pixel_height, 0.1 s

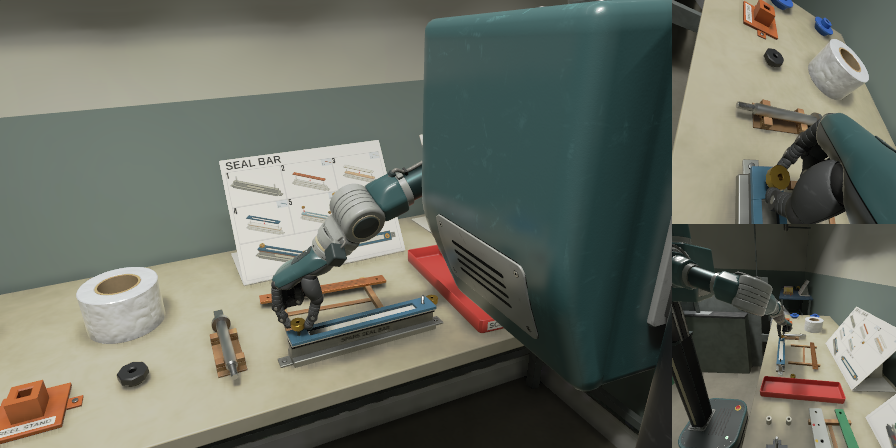R -88 450 678, -1 100 -2, -99 -1 15, 10, tips 15 29 124, 15 64 125, 7 44 63, -10 42 57, -22 42 51. Camera 526, -2 37 93, 100 5 0

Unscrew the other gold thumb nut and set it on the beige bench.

R296315089500500500490t501516496i503484495m500501499r500500500l500500500
